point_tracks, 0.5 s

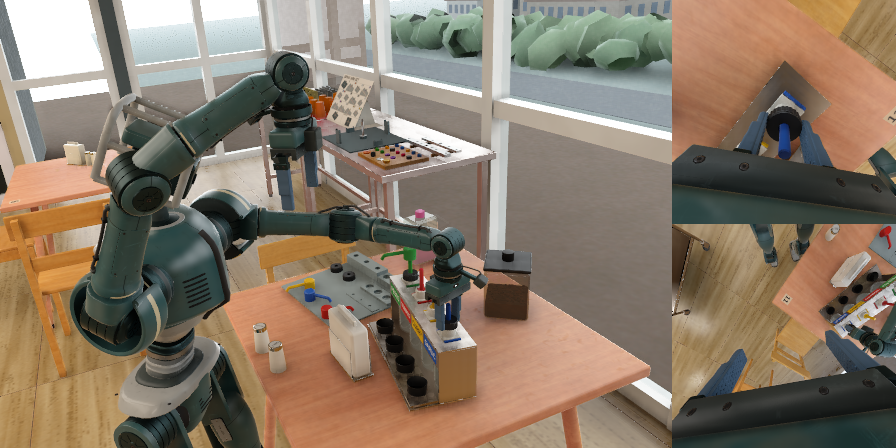R -63 -58 1033, 8 92 38, 30 -39 87, 110. L 274 236 1420, 8 92 39, -78 30 -55, 44. Base. Camera 1804, -8 -92 -38
0: (292.1, 123.6, 0.987)
1: (286.0, 203.4, 0.976)
2: (312.0, 178.3, 1.089)
10: (446.9, 276.1, 1.374)
11: (438.2, 324.7, 1.403)
12: (455.7, 314.5, 1.438)
base: (0.000, 0.000, 0.000)

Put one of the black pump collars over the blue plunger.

0: (292.0, 123.6, 0.987)
1: (285.9, 203.5, 0.976)
2: (311.9, 178.4, 1.089)
10: (447.0, 279.9, 1.378)
11: (438.7, 328.1, 1.407)
12: (455.5, 318.3, 1.441)
